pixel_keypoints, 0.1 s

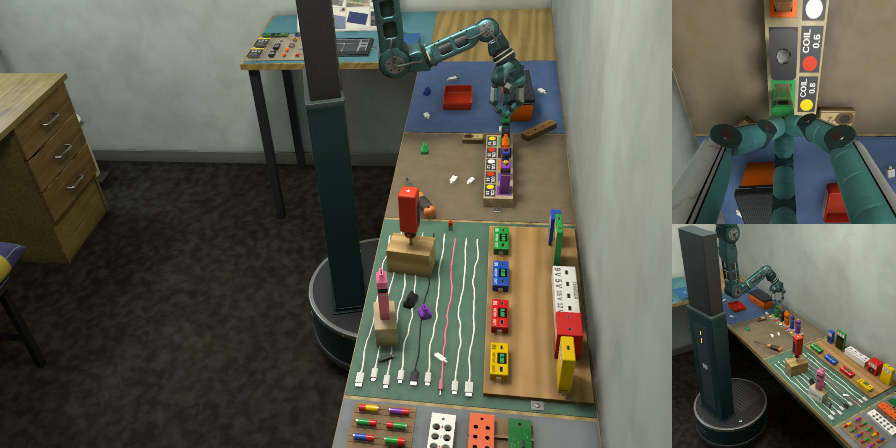R 490 -324 2004, 10 80 60, -75 -34 57, 0, tips 0 -7 152, 7 4 153, -8 5 152. Base. Camera 1148, -10 -79 -61

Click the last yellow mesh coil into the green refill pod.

R669279504670337504664335504t500506497i492495495m507496496 B500500500
